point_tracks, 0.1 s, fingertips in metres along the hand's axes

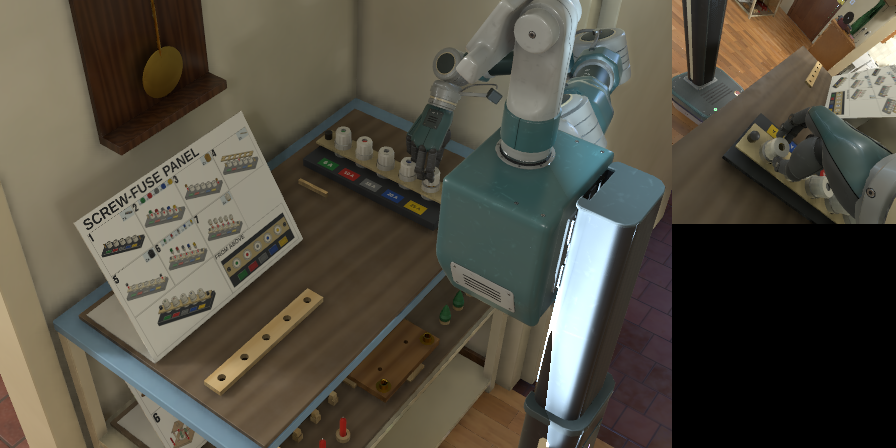R 204 -114 1922, 0 75 67, -51 57 -64, 27, tips 13 26 124, 24 68 125, 7 68 125, -10 40 62, -21 39 57. Base. Camera 1309, 0 -74 -67
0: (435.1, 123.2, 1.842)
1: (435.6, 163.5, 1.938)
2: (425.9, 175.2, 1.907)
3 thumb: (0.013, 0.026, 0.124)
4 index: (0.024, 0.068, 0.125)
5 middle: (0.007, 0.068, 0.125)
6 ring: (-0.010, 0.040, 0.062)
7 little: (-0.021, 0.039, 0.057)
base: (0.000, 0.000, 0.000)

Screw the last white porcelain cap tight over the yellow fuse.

0: (435.5, 123.5, 1.841)
1: (437.3, 167.1, 1.928)
2: (424.9, 171.8, 1.916)
3 thumb: (0.017, 0.044, 0.119)
4 index: (0.023, 0.058, 0.123)
5 middle: (0.006, 0.059, 0.122)
6 ring: (-0.010, 0.040, 0.060)
7 little: (-0.020, 0.039, 0.055)
